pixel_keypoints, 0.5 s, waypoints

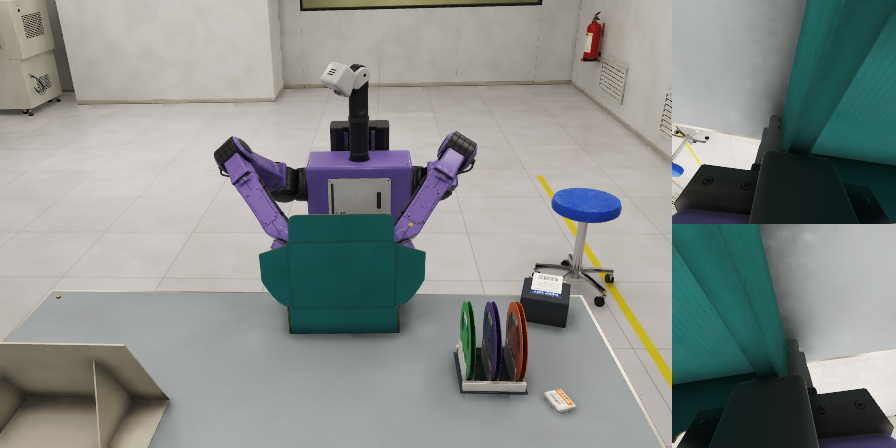R -115 205 1735, 4 72 69, -100 2 5, 14. L 165 208 1713, 5 73 69, -100 1 5, 14. Base. Camera 1744, -3 -91 -42

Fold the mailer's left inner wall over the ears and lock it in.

R455565500464607500455608500 L559567499553609500562609500 B570499475
